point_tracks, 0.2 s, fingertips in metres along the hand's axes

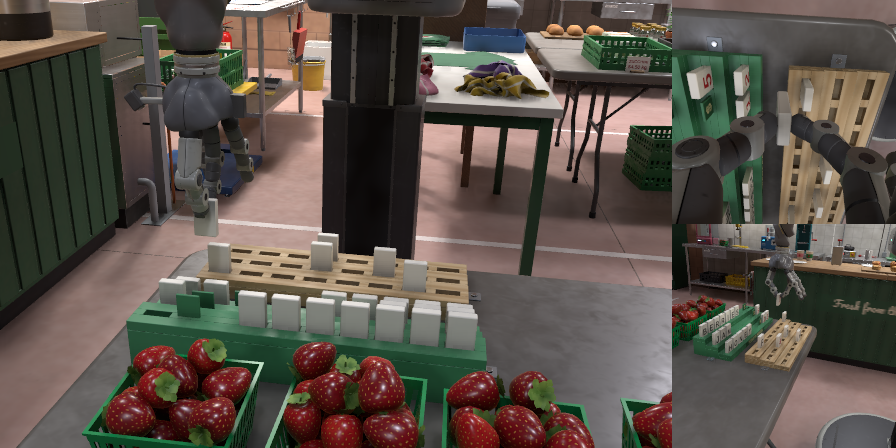R -189 -38 955, -2 93 37, 17 -37 92, 8, tips 0 -17 176, 30 111 168, 0 14 178, -30 111 167. Base. Camera 500, 2 -92 -38
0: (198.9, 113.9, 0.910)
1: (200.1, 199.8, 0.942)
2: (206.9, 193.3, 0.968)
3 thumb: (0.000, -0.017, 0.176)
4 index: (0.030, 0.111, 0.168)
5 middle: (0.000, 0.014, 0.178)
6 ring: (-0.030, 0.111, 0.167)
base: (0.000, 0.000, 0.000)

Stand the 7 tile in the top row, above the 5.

0: (183.0, 118.1, 0.862)
1: (185.9, 207.4, 0.898)
2: (191.3, 202.5, 0.916)
3 thumb: (0.000, -0.014, 0.174)
5 middle: (0.000, 0.008, 0.176)
